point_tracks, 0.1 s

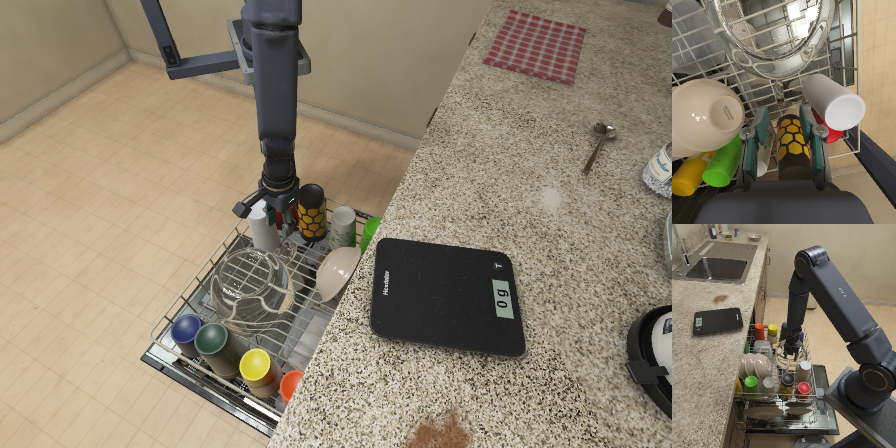R -130 3 789, -11 64 76, -76 -55 35, 40. Camera 1414, 1 -58 -82
0: (277.4, 186.6, 0.697)
1: (287.7, 231.4, 0.778)
2: (269.2, 217.1, 0.799)

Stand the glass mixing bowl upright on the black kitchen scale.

0: (280.8, 190.4, 0.707)
1: (291.4, 234.7, 0.787)
2: (272.6, 221.1, 0.808)
